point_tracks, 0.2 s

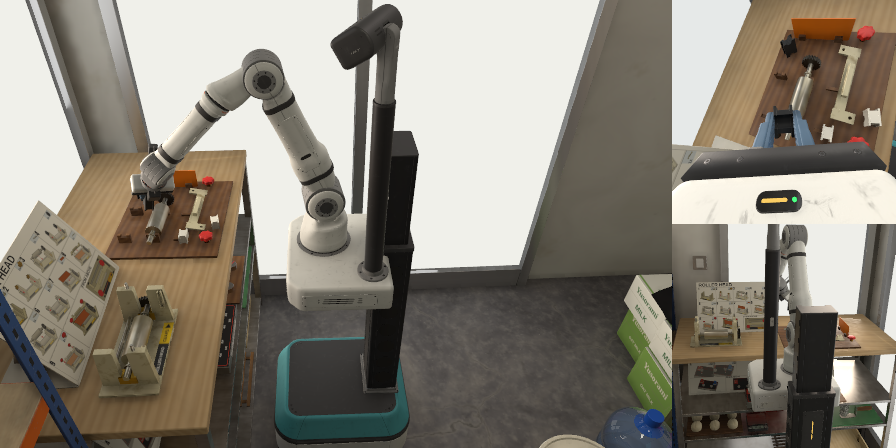R -556 -87 1550, -42 26 87, 89 -9 46, 24. Base. Camera 1099, 1 -78 -62
0: (152.3, 180.1, 1.446)
1: (139.7, 194.1, 1.540)
2: (155.4, 193.1, 1.560)
base: (0.000, 0.000, 0.000)

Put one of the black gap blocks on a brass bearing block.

0: (152.6, 189.1, 1.394)
1: (138.8, 204.6, 1.484)
2: (146.0, 203.4, 1.495)
base: (0.000, 0.000, -0.001)
